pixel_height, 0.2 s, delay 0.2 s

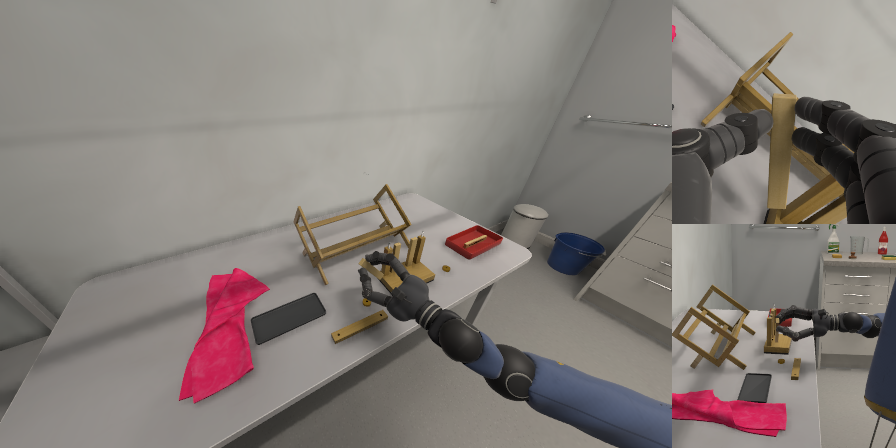R 92 440 468, -58 2 82, 62 -64 46, 18, tips 0 -21 176, 15 19 178, -15 19 178. Base. Camera 596, 0 53 85, 100 0 0

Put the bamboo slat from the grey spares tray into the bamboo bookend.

R388262162488512561485t500507498i500494498m500495498 B500500500
